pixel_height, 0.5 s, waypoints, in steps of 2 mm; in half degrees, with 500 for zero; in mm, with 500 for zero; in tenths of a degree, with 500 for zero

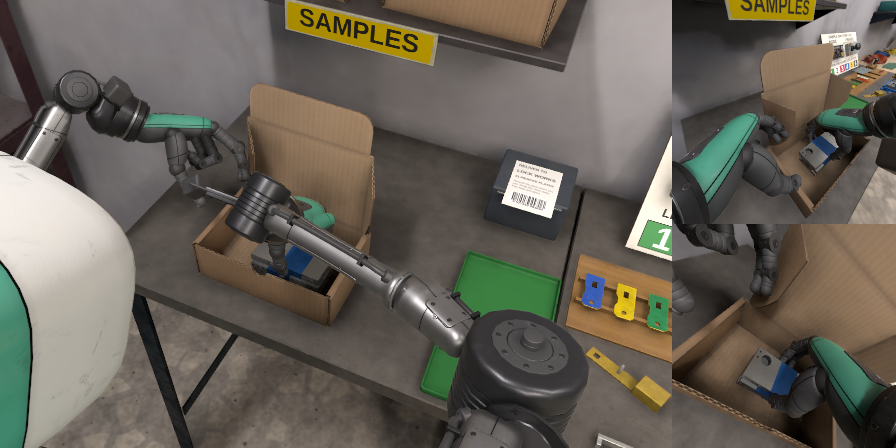R -41 658 579, 0 100 1, 43 0 90, 47, tips 15 17 124, 24 79 125, 7 79 125, -10 43 56, -22 42 51. L -147 576 637, 46 78 -42, -72 6 -69, 61, tips 15 -9 124, 24 -84 126, 6 -84 126, -10 -40 66, -21 -39 60. Base. Camera 1549, 2 71 70, 100 -3 0

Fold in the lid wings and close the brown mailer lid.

R293253446499501499507t500496500i500505500m500504500r500499500l500500500 L183145507517501508501t500500500i500498500m500499500r500500500l499499500 B500500500
